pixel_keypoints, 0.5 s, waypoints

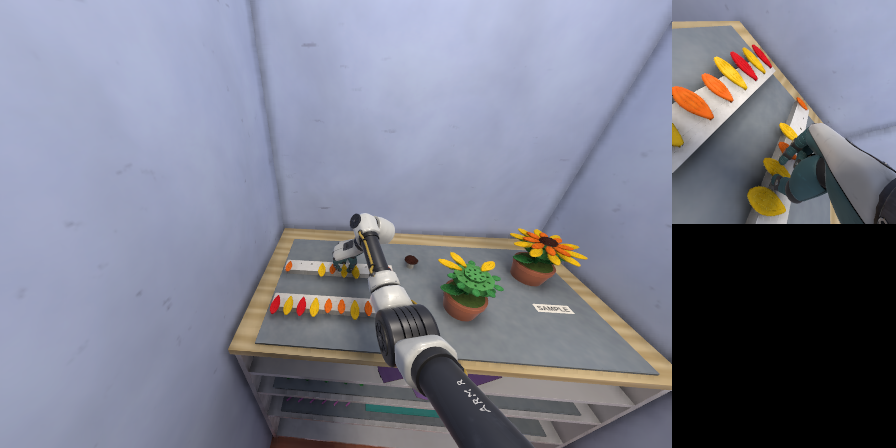R 29 162 806, 2 71 71, -100 -5 8, 7, tips 15 31 125, 15 62 126, 7 44 69, -10 40 61, -21 39 55. Base. Head -10 31. Camera 626, 0 -84 -55

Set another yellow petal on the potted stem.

R508521472510555475505554474t500507498i501493498m500500497r500501499l500500499 B500499500 E504500
